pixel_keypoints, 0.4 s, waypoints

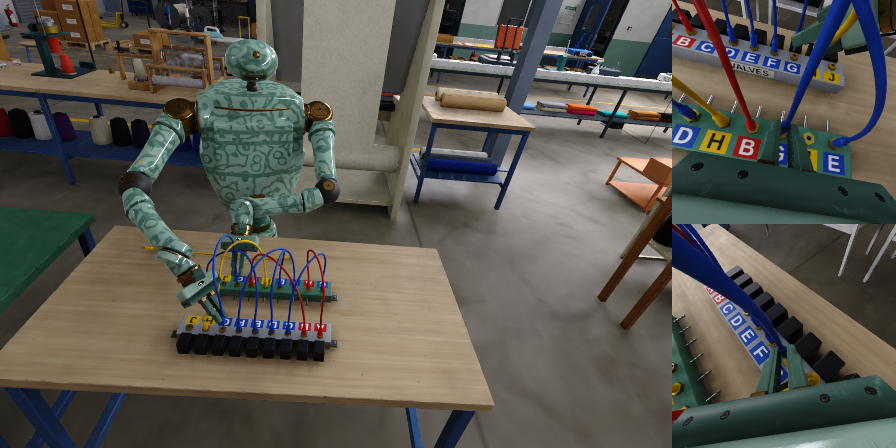R -319 255 979, 54 83 13, -50 44 -75, 10. L -316 157 1136, -6 98 -19, -100 -7 -4, 11. Base. Camera 870, 9 -82 -56

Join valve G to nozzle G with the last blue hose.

R359590506386638503381645511 L405520504398575504404576504 B500500500
